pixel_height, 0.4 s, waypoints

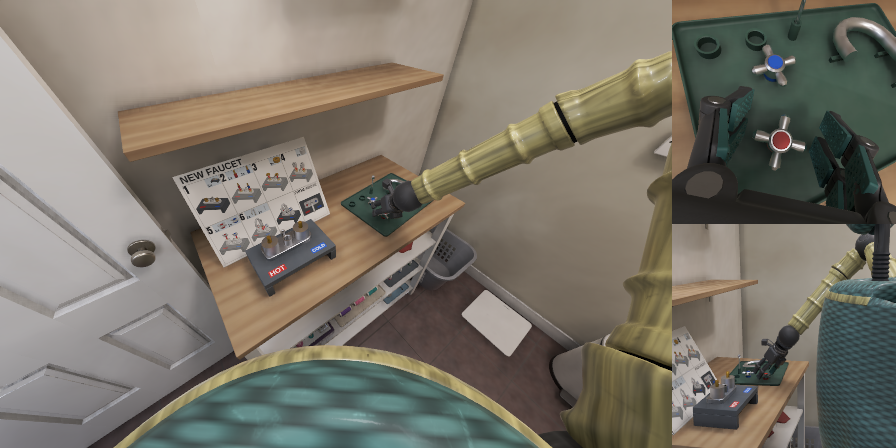R 186 574 642, -8 77 64, 99 -1 14, 70. Base. Head 3 46. Camera 616, 0 72 70, 100 0 0

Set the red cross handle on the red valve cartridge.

R384208042500500500472
